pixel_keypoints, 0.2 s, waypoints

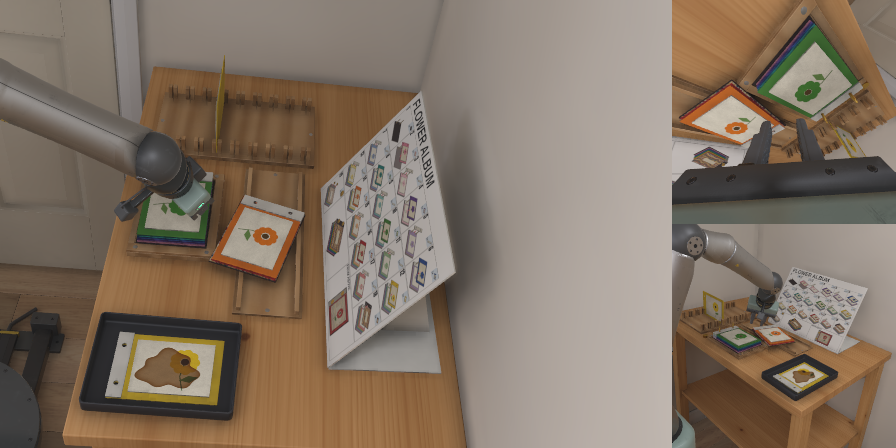R -245 -40 1354, 8 24 97, -71 -67 22, 30. Camera 1093, 13 -68 -72

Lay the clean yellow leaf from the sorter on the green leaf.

R348403528377432530354410526
